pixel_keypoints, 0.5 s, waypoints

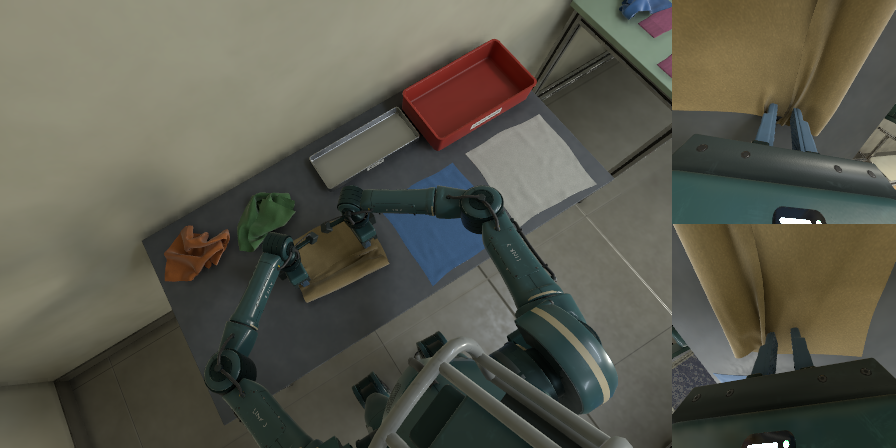R 81 47 1148, 21 50 84, -48 -70 53, 20. L -95 156 1133, 22 49 84, 47 71 -53, 20. Base. Camera 1133, -9 -30 -95

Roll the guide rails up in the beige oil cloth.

R517481488525516497516497496 L449544487463574496455553495 B500500500
